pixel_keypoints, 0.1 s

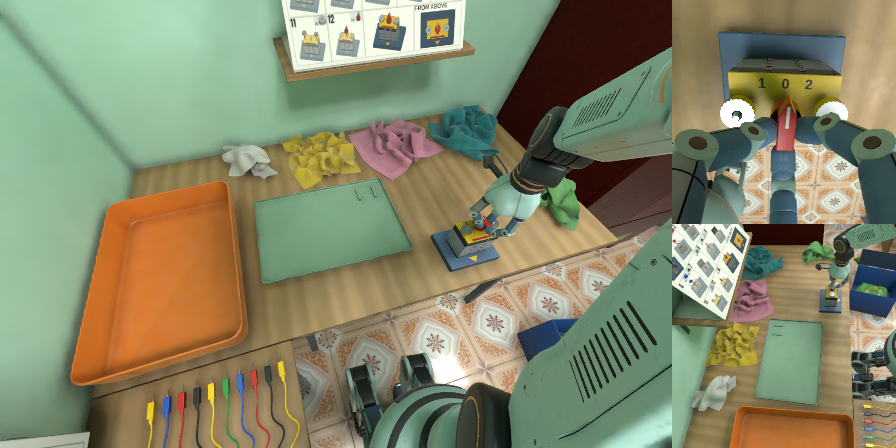R 344 0 608, 2 50 86, 98 17 -12, 11, tips 0 -13 147, 13 8 146, -11 6 146. Base. Camera 633, 0 -56 -83

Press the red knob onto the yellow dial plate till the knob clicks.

R676454510643500507652503509t500509496i491494495m508496496 B500500500
